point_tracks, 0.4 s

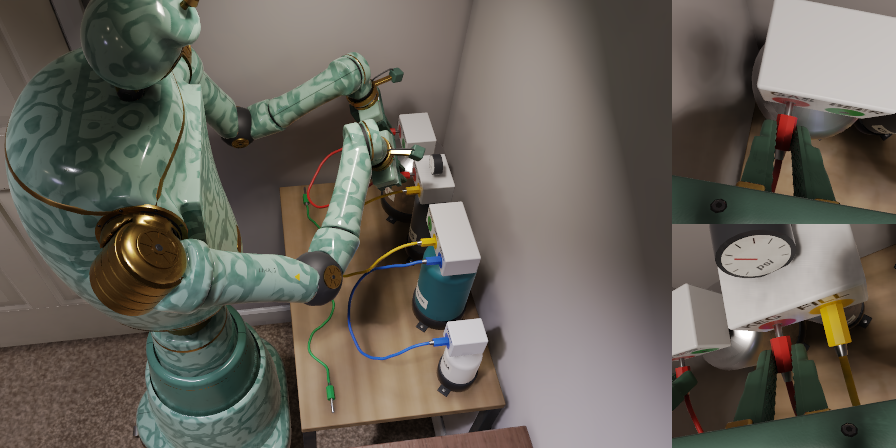R 140 -109 1329, 43 22 87, 10 95 -29, 15. L 121 -225 1443, 45 45 77, 11 83 -55, 15. Base. Camera 1998, 1 -62 -79
0: (378.7, 155.8, 1.224)
1: (397.9, 165.9, 1.334)
2: (400.1, 180.6, 1.324)
10: (365.1, 98.2, 1.351)
11: (387.0, 134.3, 1.434)
12: (384.8, 123.4, 1.453)
base: (0.000, 0.000, 0.000)

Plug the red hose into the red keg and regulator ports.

0: (388.7, 155.8, 1.227)
1: (408.5, 168.6, 1.334)
2: (409.8, 177.1, 1.328)
10: (373.6, 98.5, 1.354)
11: (395.6, 131.7, 1.440)
12: (394.2, 125.5, 1.451)
base: (-0.001, 0.000, 0.000)
